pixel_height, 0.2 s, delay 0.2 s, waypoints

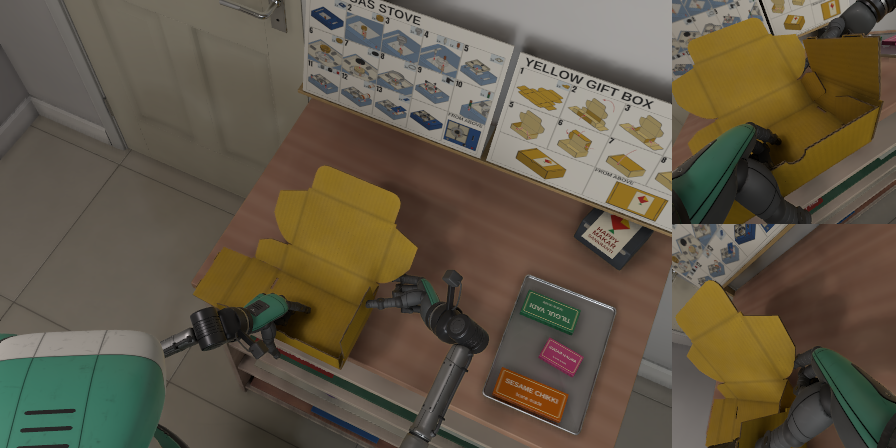R 69 1354 620, -93 29 22, 35 53 77, 70, tips 17 -11 123, 15 105 124, 6 44 74, -10 40 66, -22 39 60. L -113 1431 564, 34 93 -9, -56 13 -82, 66, tips 17 7 123, 15 -103 124, 6 -44 75, -10 -40 66, -22 -39 59. Base. Camera 1437, -1 87 49, 100 2 0

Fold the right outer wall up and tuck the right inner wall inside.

R369295093516517477501t499500500i500501500m500500500r500500500l500501500 L289333000498500502485t500500500i499511502m500501499r500500499l501500498 B500500500
